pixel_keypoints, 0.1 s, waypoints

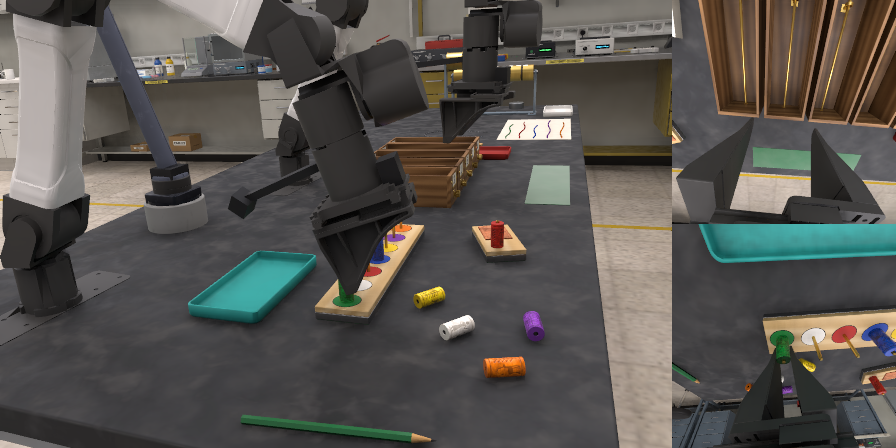R 15 60 610, 37 90 23, 19 -32 93, 15. L 209 -162 1023, 5 95 32, 45 -30 84, 75. Camera 287, -7 -95 -31

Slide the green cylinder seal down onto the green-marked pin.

R469433504509603487517572516 L616259500
